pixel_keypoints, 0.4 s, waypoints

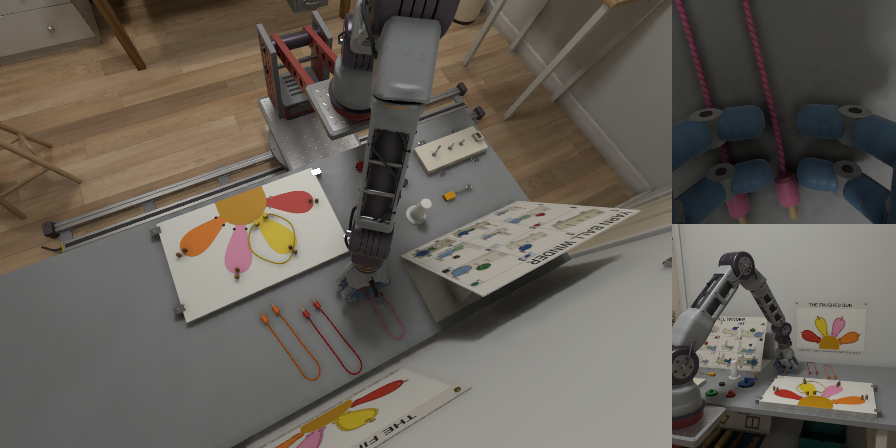R 67 168 782, 0 57 82, -95 27 -19, 17, tips 18 -18 130, 18 15 130, -18 15 130, -18 -16 130. Base. Camera 790, 9 -34 -94

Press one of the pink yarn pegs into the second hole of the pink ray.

R528564505532591505516599503t500501500i500502500m500502500r500498501
